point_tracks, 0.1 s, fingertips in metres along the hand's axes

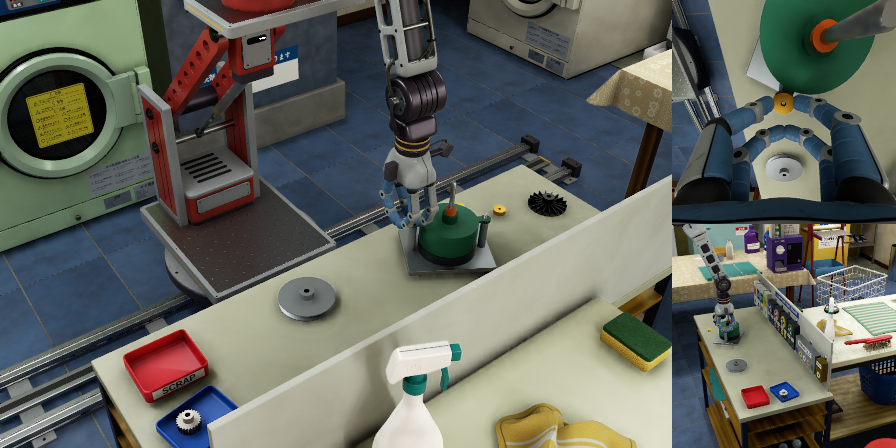R 129 -11 1345, 0 79 61, 57 51 -65, 18, tips 18 -17 146, 18 17 146, -18 5 141, -18 -5 141. Base. Camera 911, 0 -79 -61
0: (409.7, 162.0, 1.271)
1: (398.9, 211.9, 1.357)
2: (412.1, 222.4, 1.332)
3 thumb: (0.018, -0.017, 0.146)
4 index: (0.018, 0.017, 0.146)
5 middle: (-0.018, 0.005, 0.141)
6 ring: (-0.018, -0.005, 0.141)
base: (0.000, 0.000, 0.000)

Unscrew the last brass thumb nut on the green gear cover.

0: (414.1, 163.5, 1.266)
1: (403.5, 216.9, 1.343)
2: (415.7, 220.4, 1.335)
3 thumb: (0.018, 0.006, 0.134)
4 index: (0.018, -0.018, 0.128)
5 middle: (-0.018, -0.014, 0.130)
6 ring: (-0.018, 0.015, 0.130)
